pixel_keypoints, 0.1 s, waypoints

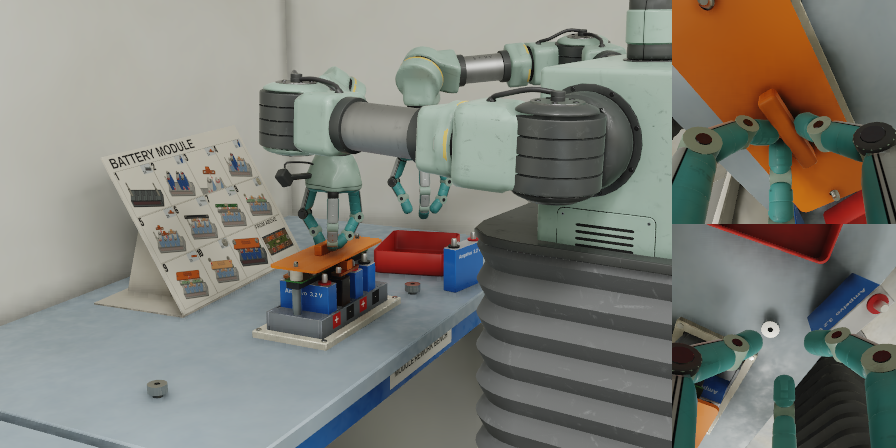R 154 -30 1759, 2 97 23, 87 10 -49, 37, tips 0 -27 146, 23 13 146, -23 14 147. L -8 30 1594, -4 96 27, -87 -17 47, 11, tips 0 17 145, 8 -8 143, -8 -8 143. Base. Camera 1392, -2 -97 -23

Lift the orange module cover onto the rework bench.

R585375500572472499598476501t500500500i500500500m500500500 L497418500489524499499527502t500485494i492510495m508510495 B499500500
